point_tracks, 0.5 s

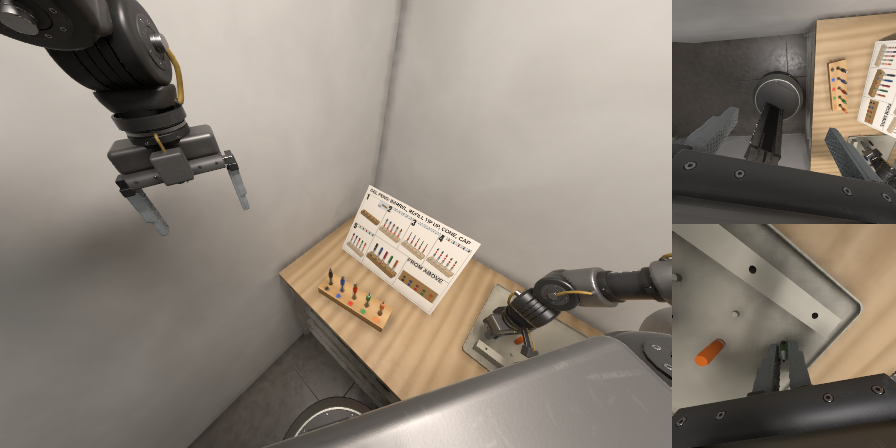R 493 352 708, 0 69 72, -100 5 -5, 11. L -208 -18 356, 4 75 67, 88 -34 33, 110. Base. Camera 787, 0 -69 -72
0: (512.9, 319.8, 0.621)
1: (495.9, 333.9, 0.709)
2: (486.3, 334.6, 0.707)
10: (162.0, 136.1, 0.276)
11: (245.3, 199.3, 0.377)
12: (157.2, 226.1, 0.334)
base: (0.000, 0.000, 0.000)

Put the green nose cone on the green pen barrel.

0: (498.1, 304.8, 0.591)
1: (480.1, 319.7, 0.682)
2: (474.3, 324.5, 0.672)
10: (161.4, 136.2, 0.276)
11: (245.0, 199.5, 0.377)
12: (156.7, 226.4, 0.334)
